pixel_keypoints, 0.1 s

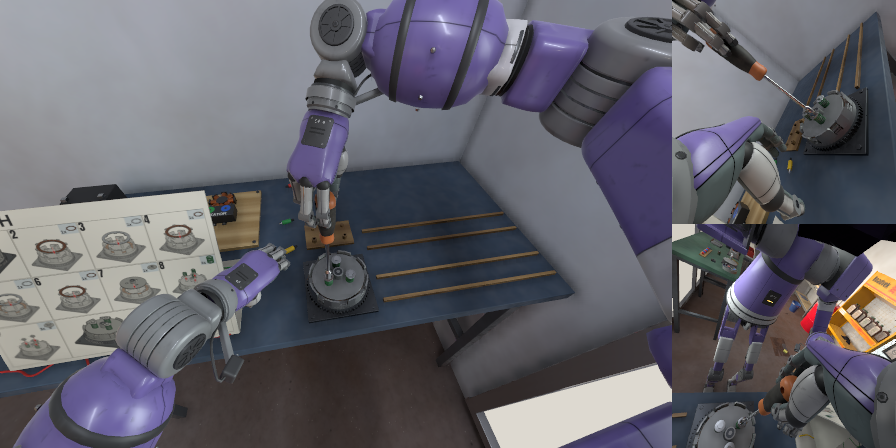R -15 -21 386, 0 68 74, -37 69 -63, 24, tips 15 27 124, 24 67 125, 6 66 125, -10 41 63. L -135 116 497, -8 31 95, -58 76 -30, 70, tips 15 -4 125, 21 -89 125, 4 -89 125, -12 -90 122. Base. Camera 540, 0 -68 -74

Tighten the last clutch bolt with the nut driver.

R487372500498472480483485521t504533487i497483495m500482493r500500498 L418575500416616498447557502t500499500i500500500m500499500r500500500 B500500500
